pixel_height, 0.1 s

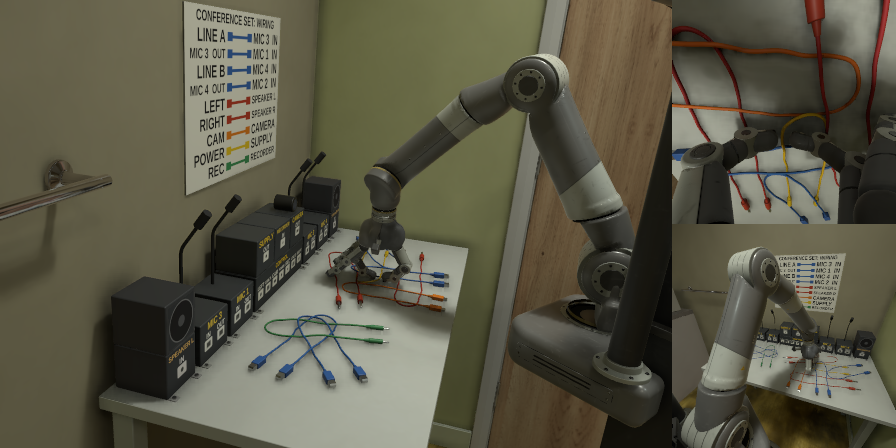R 150 561 1326, 4 98 17, -96 -1 29, 13, tips 0 -19 157, 30 122 160, 0 17 159, -30 122 160. Camera 574, 2 30 95, 100 -7 0

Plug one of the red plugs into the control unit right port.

R377281004500500500502t500499501i500504496m500502501r500503497
